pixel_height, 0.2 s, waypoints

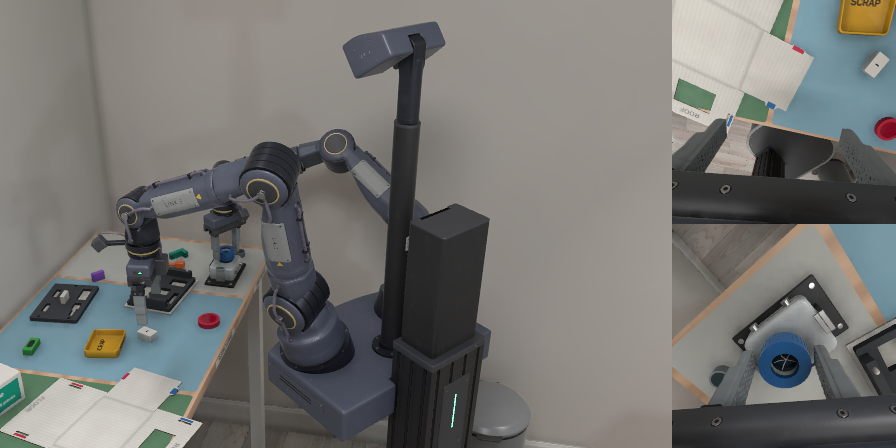R -275 1016 1824, 0 100 0, -68 0 -73, 57. L -368 876 1340, 0 100 0, 2 0 100, 110. Base. Camera 1089, 1 45 89, 100 -3 0

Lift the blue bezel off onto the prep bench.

R225250073500553500500 L148302214
